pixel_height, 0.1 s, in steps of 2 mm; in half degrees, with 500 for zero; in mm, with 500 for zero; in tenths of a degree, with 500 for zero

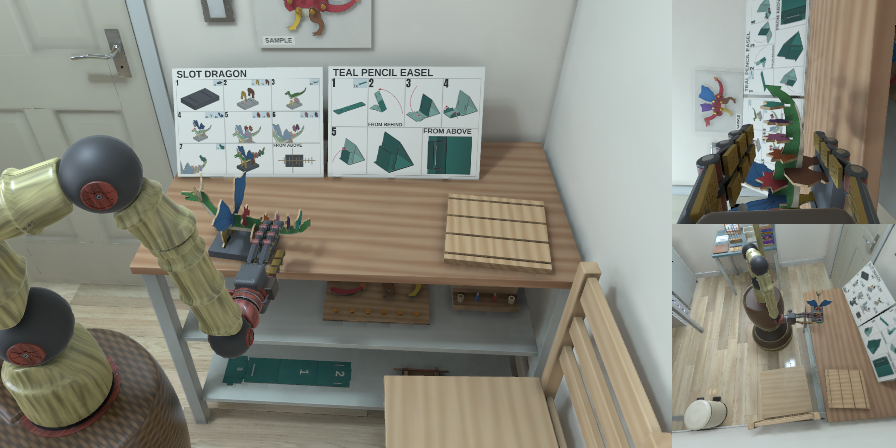R -168 861 953, 22 3 97, 9 99 -5, 75. Base. Camera 1691, -2 65 76, 100 4 0

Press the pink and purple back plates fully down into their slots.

R274242414507500507500 B500500500
